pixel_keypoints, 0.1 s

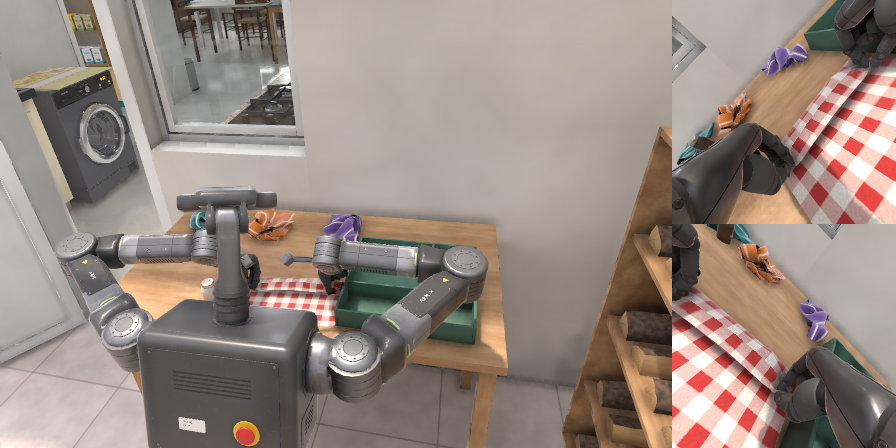R -18 178 1264, 6 85 53, 3 -53 85, 0, tips 16 40 123, 17 54 124, 7 45 63, -10 43 56, -22 41 51. L -241 173 1298, 6 85 53, -45 50 -74, 0, tips 15 -47 121, 22 -58 125, 4 -56 124, -12 -52 122, -28 -55 110. Base. Camera 1605, -6 -84 -53

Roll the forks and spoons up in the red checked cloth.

R489544501t503523489i504477488m500500500r500500500l500500500 L407541503411597500417587505t503484492i498515494m501504498r500500500l500500500 B500500500
